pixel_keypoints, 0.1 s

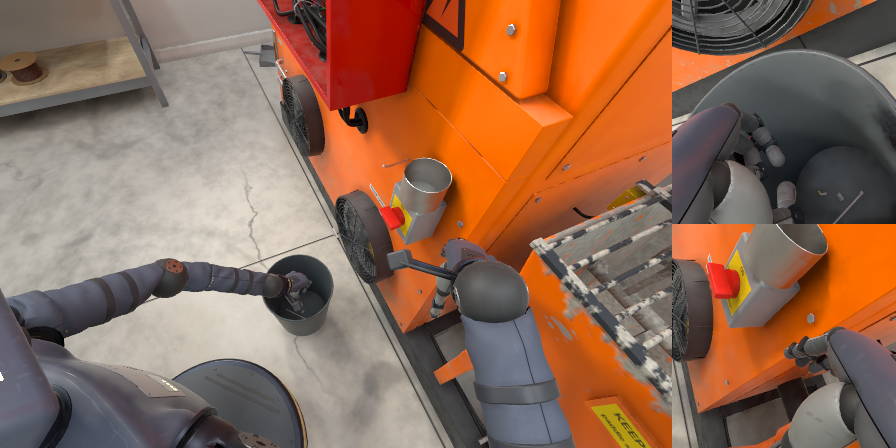R 187 100 568, -2 56 83, 37 -77 53, 96, tips 15 -12 123, 21 106 124, 4 106 125, -13 107 122, -28 104 102. L -132 264 1199, -5 62 78, -68 55 -49, 7, tips 17 -32 106, 18 -63 108, 7 -44 74, -10 -41 65, -22 -40 59. Camera 1406, 2 -56 -83

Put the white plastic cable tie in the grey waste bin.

R628532500 L462579492459608490467598495t499507501i499493500m500500499r500501501l500501501
